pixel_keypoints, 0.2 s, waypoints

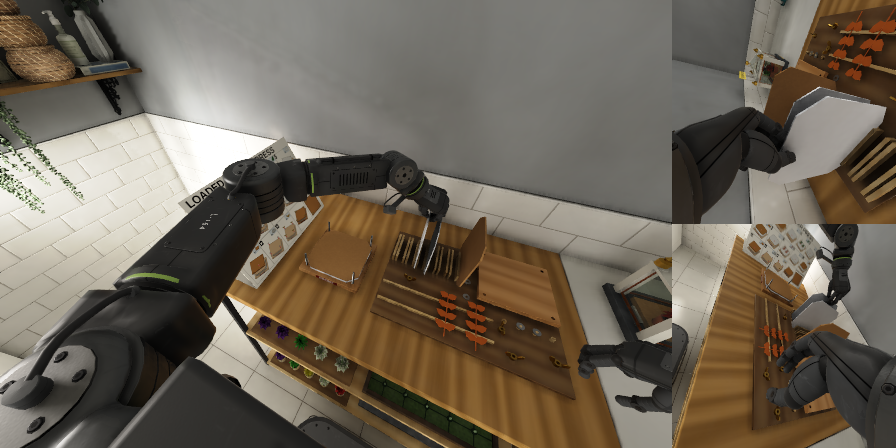R 413 246 343, 0 73 69, -52 -58 62, 30, tips 13 18 105, 19 61 105, 5 60 106, -9 34 55, -18 33 50. L 256 -22 611, 24 33 91, -90 -27 33, 0, tips 13 -35 104, 21 -44 105, 6 -44 105, -8 -33 50, -18 -33 45. Base. Head 26 43. Camera 1400, 0 -73 -68

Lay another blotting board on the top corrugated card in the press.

R849701499790767495745712503t500500500i500500500r500500500l500500500 L608426424t502481491i497509496m499510495r500500499l500499499 B500500500
